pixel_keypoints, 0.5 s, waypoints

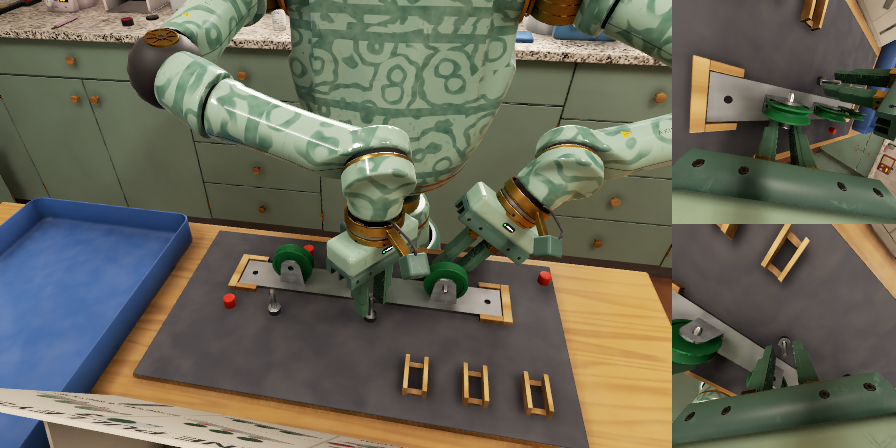R 47 101 634, 2 78 63, -77 41 -49, 25. L 160 62 676, -60 65 46, -79 -56 -25, 16. Base. Camera 522, -2 -78 -62

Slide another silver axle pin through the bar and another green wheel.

R536509500539606490527617510 L674480500605558503615569497 B500500500
